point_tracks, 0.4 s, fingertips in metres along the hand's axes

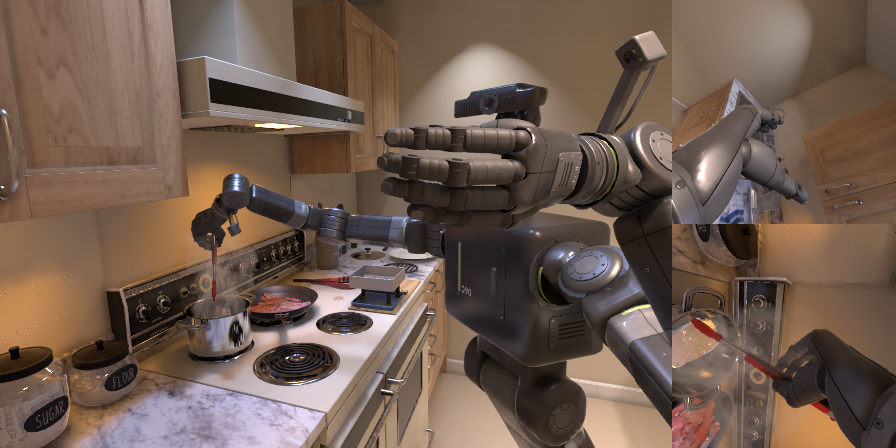R -355 61 1199, -1 58 82, -97 19 -14, 6, tips 15 33 123, 21 54 125, 3 53 123, -13 52 120, -27 49 108. L 62 -69 339, -95 -18 25, 30 -28 91, 96, tips 15 12 123, 21 -106 124, 4 -106 125, -13 -107 122, -28 -104 102. Base. Camera 567, -4 -99 -16
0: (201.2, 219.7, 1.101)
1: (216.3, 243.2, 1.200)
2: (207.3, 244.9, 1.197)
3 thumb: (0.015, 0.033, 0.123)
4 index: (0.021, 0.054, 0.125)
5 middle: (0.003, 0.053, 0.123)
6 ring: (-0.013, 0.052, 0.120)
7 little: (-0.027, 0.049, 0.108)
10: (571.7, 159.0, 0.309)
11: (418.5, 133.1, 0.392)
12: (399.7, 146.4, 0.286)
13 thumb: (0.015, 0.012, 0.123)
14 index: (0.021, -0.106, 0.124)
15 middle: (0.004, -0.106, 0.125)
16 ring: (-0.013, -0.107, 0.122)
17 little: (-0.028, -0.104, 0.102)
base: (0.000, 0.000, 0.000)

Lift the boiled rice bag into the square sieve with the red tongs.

0: (201.2, 219.6, 1.100)
1: (215.3, 243.3, 1.200)
2: (208.2, 244.6, 1.197)
3 thumb: (0.016, 0.076, 0.099)
4 index: (0.019, 0.030, 0.112)
5 middle: (0.005, 0.037, 0.114)
6 ring: (-0.013, 0.051, 0.120)
7 little: (-0.026, 0.048, 0.107)
10: (571.8, 159.0, 0.309)
11: (418.5, 133.0, 0.392)
12: (399.8, 146.5, 0.286)
